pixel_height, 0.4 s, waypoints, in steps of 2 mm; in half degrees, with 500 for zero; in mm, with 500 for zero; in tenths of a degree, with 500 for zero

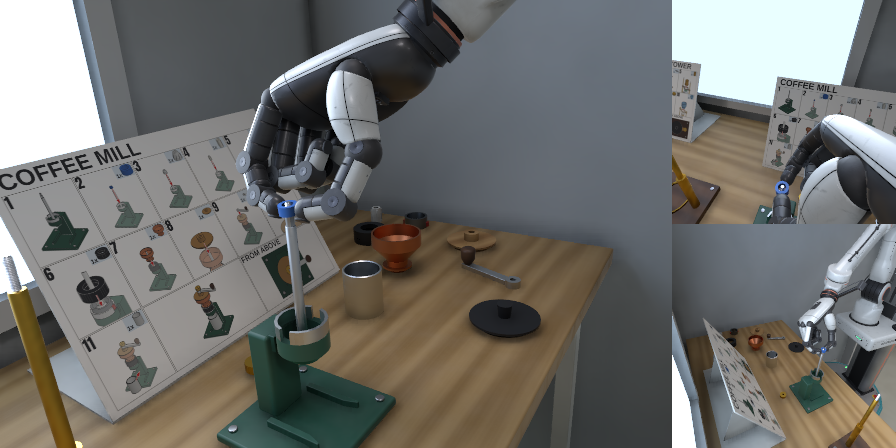R -56 165 457, -31 86 -41, -80 0 60, 4, tips 24 47 154, 26 81 157, 9 62 96, -14 59 85, -30 57 77. Base. Camera 1168, -3 35 94, 100 8 0

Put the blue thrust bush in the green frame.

R288232496500500500496t501503500i501498499m500500500r500500500l501500500
